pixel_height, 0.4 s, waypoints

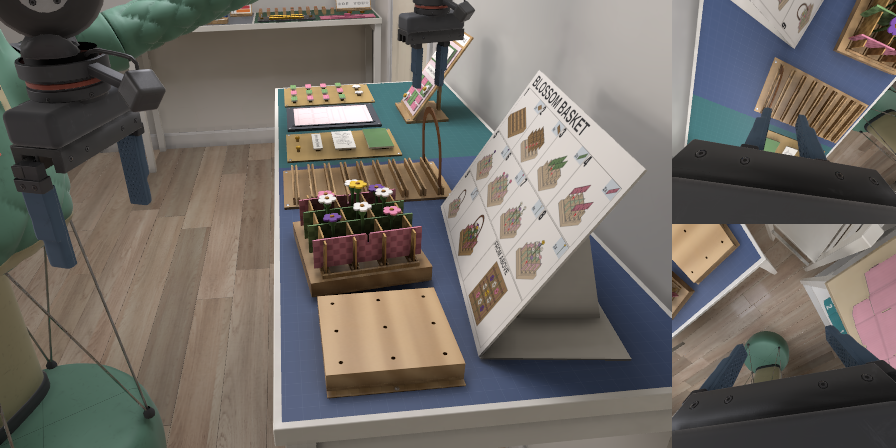R -224 250 470, 0 100 0, -26 0 -97, 110. L 166 290 1075, -1 100 0, -95 -1 -30, 35. Camera 516, -1 48 87, 100 3 0

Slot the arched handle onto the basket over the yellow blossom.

R103219267 L434088198500523499500
